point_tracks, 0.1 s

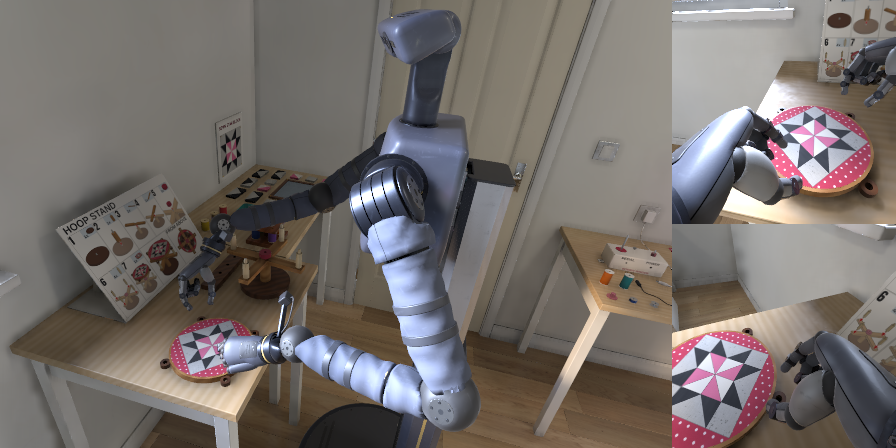R -372 216 1075, 18 98 5, -86 18 -48, 24, tips 15 20 124, 15 74 125, 6 44 75, -10 40 66, -22 39 59. L -237 305 942, -30 42 85, 95 8 30, 25, tips 15 -19 125, 15 -74 125, 6 -43 75, -10 -40 66, -21 -39 60. Base. Camera 1650, 8 -88 -48
0: (190.1, 259.0, 1.069)
1: (206.9, 299.9, 1.085)
2: (190.4, 304.3, 1.064)
3: (0.015, 0.020, 0.124)
4: (0.015, 0.074, 0.125)
5: (0.006, 0.044, 0.075)
6: (-0.010, 0.040, 0.066)
7: (-0.022, 0.039, 0.059)
10: (241.1, 342.2, 0.840)
11: (245.5, 350.4, 0.949)
12: (226.4, 350.7, 0.935)
13: (0.015, -0.019, 0.125)
14: (0.015, -0.074, 0.125)
15: (0.006, -0.043, 0.075)
16: (-0.010, -0.040, 0.066)
17: (-0.021, -0.039, 0.060)
base: (0.000, 0.000, 0.000)

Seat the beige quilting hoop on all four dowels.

0: (190.2, 258.9, 1.069)
1: (206.9, 299.7, 1.085)
2: (190.6, 304.1, 1.064)
7: (-0.021, 0.039, 0.060)
10: (237.1, 348.5, 0.823)
11: (239.7, 353.9, 0.934)
12: (220.3, 357.1, 0.916)
16: (-0.010, -0.041, 0.066)
